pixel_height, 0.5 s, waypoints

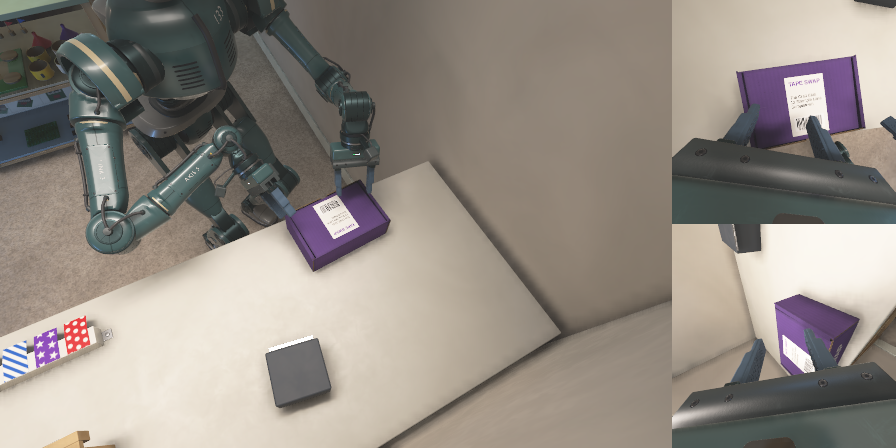R -89 772 450, 62 58 -53, -44 81 39, 55. L 79 767 518, 6 90 -42, -99 -1 -15, 66. Base. Camera 915, 4 88 48, 100 -4 0

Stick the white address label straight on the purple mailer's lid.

R268220160512505513526 L378180171500500499519 B500500500
